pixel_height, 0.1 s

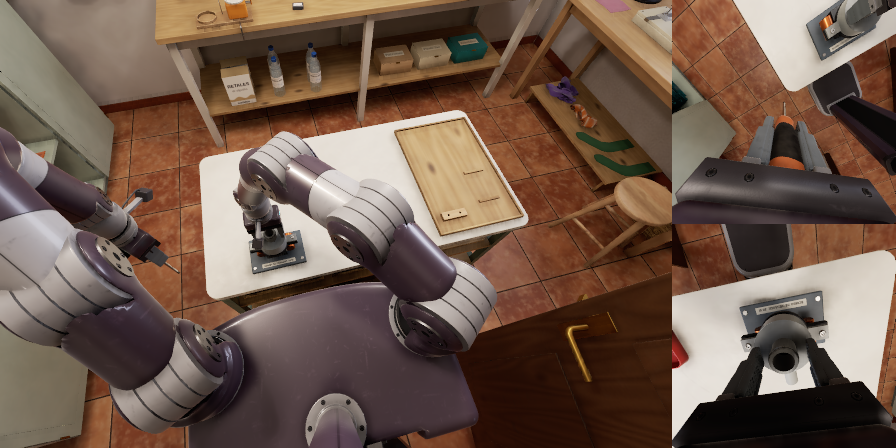R -197 829 387, 1 100 -1, -97 1 -24, 60. L -418 660 254, -1 100 0, 89 1 -46, 30. Base. Head -13 63. Camera 970, 0 89 45, 100 0 0

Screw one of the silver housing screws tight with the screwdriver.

R269233141500500500500 L153255310500500500470 B500500500
